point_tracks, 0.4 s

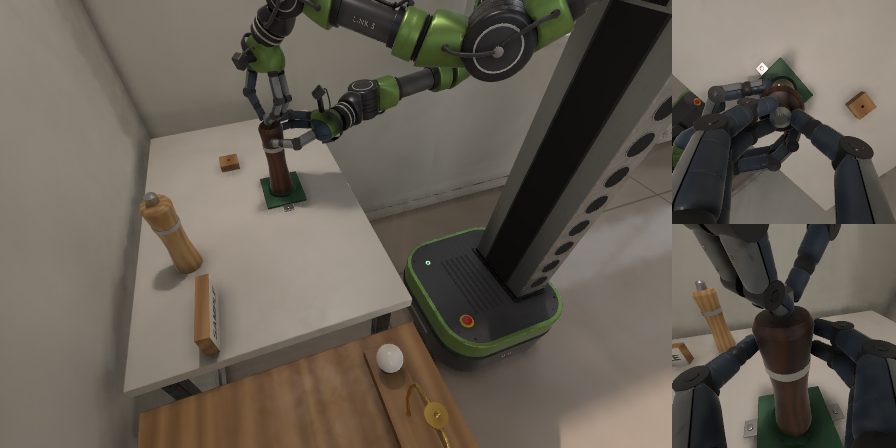R -137 -201 743, -97 22 -4, -19 -71 68, 46, tips 0 -31 145, 12 33 146, -12 31 146. L -148 -236 710, -6 81 58, -87 -33 37, 10, tips 0 13 145, 12 -14 147, -12 -14 146. Base. Camera 564, -3 -68 -73
0: (326.0, 122.7, 0.748)
1: (275.1, 141.9, 0.721)
2: (273.1, 126.3, 0.765)
3: (0.000, -0.031, 0.145)
4: (0.012, 0.033, 0.146)
5: (-0.012, 0.031, 0.146)
10: (262.1, 51.4, 0.640)
11: (260.5, 112.0, 0.715)
12: (271.7, 114.9, 0.704)
13: (0.000, 0.013, 0.145)
14: (0.012, -0.014, 0.147)
15: (-0.012, -0.014, 0.146)
base: (0.000, 0.000, 0.000)

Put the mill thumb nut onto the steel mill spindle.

0: (315.1, 111.1, 0.787)
1: (279.5, 137.9, 0.731)
2: (267.3, 128.7, 0.758)
3: (0.000, -0.019, 0.142)
4: (0.012, 0.021, 0.144)
5: (-0.012, 0.021, 0.144)
10: (272.5, 56.0, 0.626)
11: (268.7, 111.7, 0.717)
12: (268.1, 116.3, 0.703)
13: (0.000, 0.006, 0.143)
14: (0.012, -0.008, 0.144)
15: (-0.012, -0.007, 0.144)
